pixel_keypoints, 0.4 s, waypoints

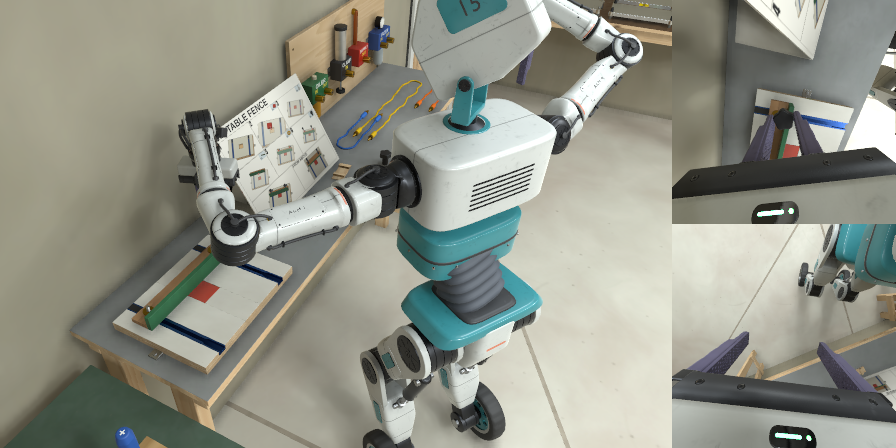R 465 -389 1532, 0 78 63, -88 30 -37, 128. L -288 -13 1336, 2 77 64, 99 7 -11, 36. Base. Camera 965, 0 -77 -63

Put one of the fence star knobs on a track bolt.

R673228500 L365451506382510507364510504 B500500500
